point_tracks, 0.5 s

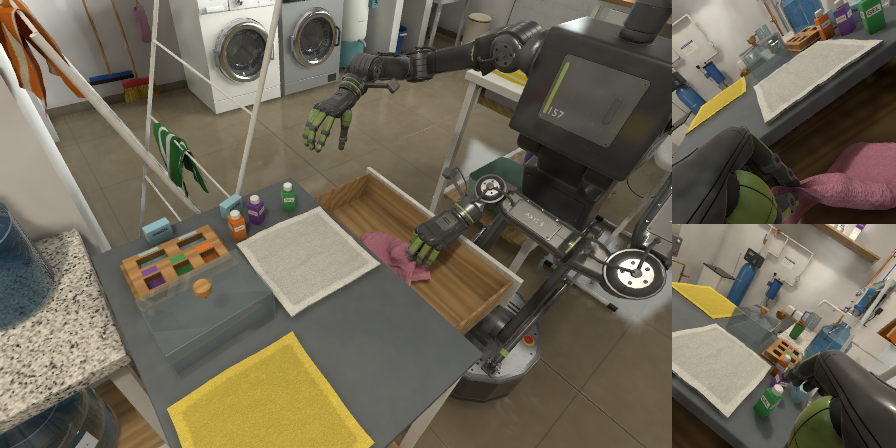R -16 -196 923, -22 90 37, -58 18 -79, 89, tips 15 -5 124, 21 97 127, 4 99 125, -13 100 122, -27 96 106. L 190 71 895, -31 70 64, 81 -16 57, 2, tips 15 -35 123, 22 -50 126, 4 -55 122, -12 -47 122, -28 -49 109. Base. Camera 1495, 6 -72 -70
0: (339.2, 94.8, 0.879)
1: (341.0, 144.2, 0.966)
2: (314.9, 144.8, 0.880)
3: (0.015, -0.005, 0.124)
4: (0.021, 0.097, 0.127)
5: (0.004, 0.099, 0.125)
6: (-0.013, 0.100, 0.122)
7: (-0.027, 0.096, 0.106)
10: (437.9, 217.1, 0.818)
11: (416.6, 251.2, 0.902)
12: (410.2, 253.1, 0.889)
13: (0.015, -0.035, 0.123)
14: (0.022, -0.050, 0.126)
15: (0.004, -0.055, 0.122)
16: (-0.012, -0.047, 0.122)
17: (-0.028, -0.049, 0.109)
base: (0.000, 0.000, 0.000)

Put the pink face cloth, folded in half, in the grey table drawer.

0: (339.3, 94.7, 0.878)
1: (341.0, 144.1, 0.966)
2: (314.9, 144.6, 0.879)
3: (0.015, -0.006, 0.124)
4: (0.021, 0.101, 0.124)
7: (-0.028, 0.099, 0.105)
10: (448.9, 229.9, 0.823)
11: (427.9, 262.6, 0.908)
12: (422.4, 264.8, 0.897)
13: (0.019, -0.068, 0.107)
14: (0.018, -0.028, 0.115)
15: (0.004, -0.053, 0.121)
16: (-0.012, -0.048, 0.122)
17: (-0.027, -0.050, 0.109)
